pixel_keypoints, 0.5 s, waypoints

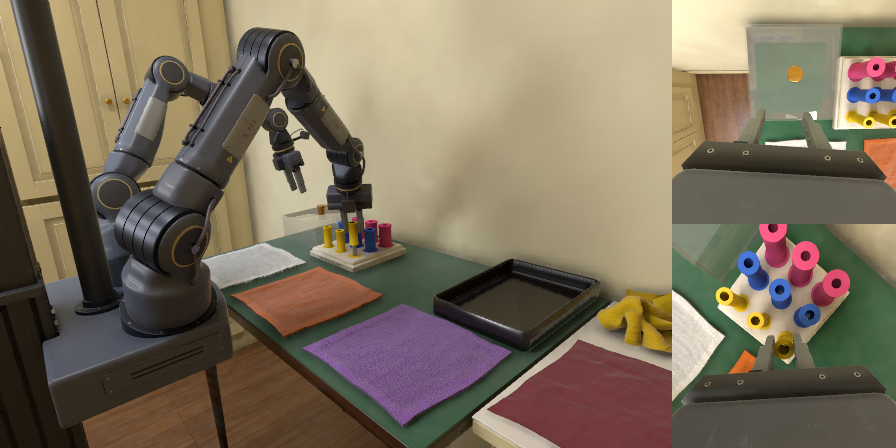R 45 10 1097, 11 81 58, 99 -3 -15, 25. L -122 -116 1329, 28 88 39, 53 19 -82, 53. Base. Camera 412, -7 -96 -27

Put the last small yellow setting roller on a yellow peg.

R512454503510511502523511504 B500500500
